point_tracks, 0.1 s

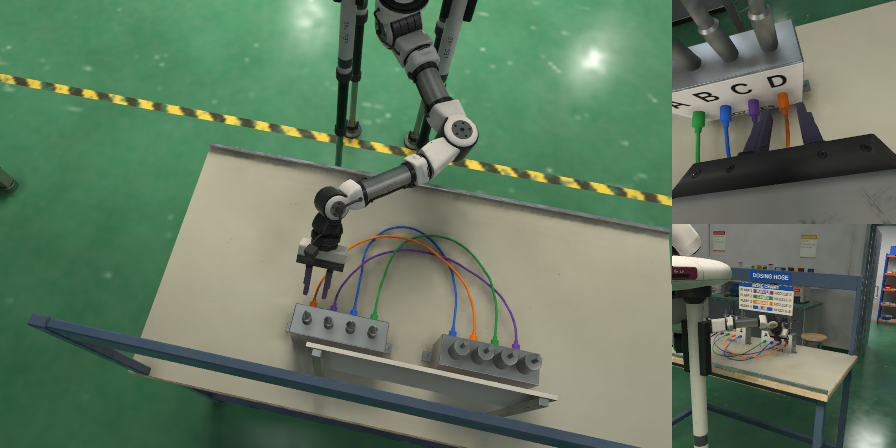R -49 161 1248, -18 93 33, -98 -21 5, 34. Base. Camera 2149, 1 -41 -91
0: (323.1, 244.5, 1.208)
1: (325.6, 292.6, 1.247)
2: (303.6, 287.8, 1.250)
base: (0.000, 0.000, 0.000)

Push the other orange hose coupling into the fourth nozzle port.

0: (325.7, 227.2, 1.187)
1: (331.9, 277.5, 1.225)
2: (302.1, 271.0, 1.229)
